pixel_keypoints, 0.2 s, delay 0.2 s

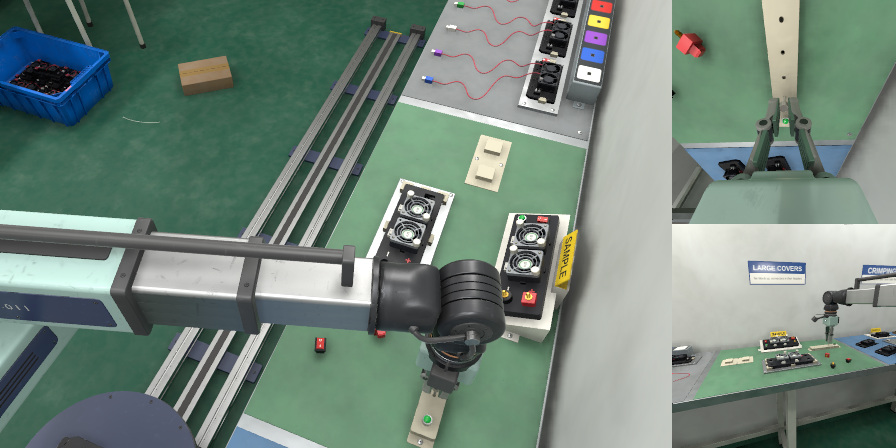R 141 222 766, 0 61 79, 93 29 -22, 11. Base. Camera 796, 0 -61 -79

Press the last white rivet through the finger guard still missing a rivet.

R605584521585647517600654520 B500500500
